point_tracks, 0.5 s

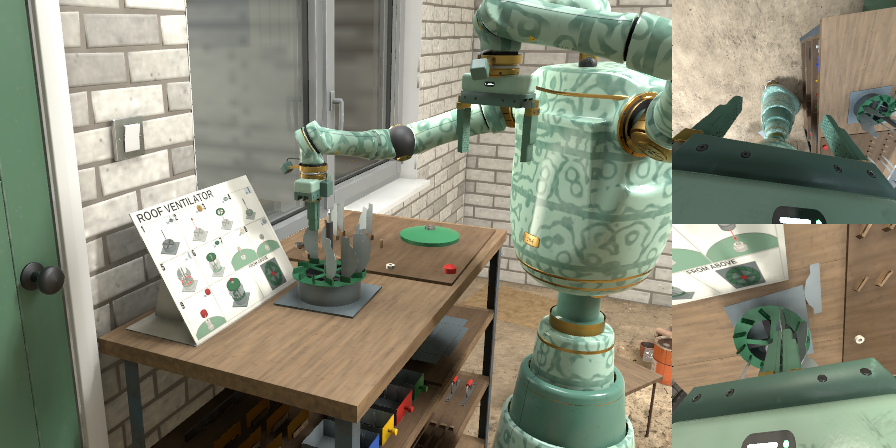R -54 2 1623, 0 96 29, 41 -26 87, 1. L 259 -122 1089, 0 96 28, -69 -20 69, 110. Base. Camera 621, 0 -96 -28
0: (312.3, 176.0, 1.589)
1: (310.9, 225.1, 1.614)
2: (314.7, 222.8, 1.633)
10: (497.7, 73.7, 1.055)
11: (460.2, 143.8, 1.134)
12: (528.1, 153.6, 1.044)
base: (0.000, 0.000, 0.000)

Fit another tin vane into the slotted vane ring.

0: (312.6, 173.5, 1.589)
1: (309.2, 223.8, 1.605)
2: (317.1, 219.3, 1.642)
10: (497.6, 73.6, 1.055)
11: (460.2, 143.7, 1.134)
12: (528.1, 153.4, 1.044)
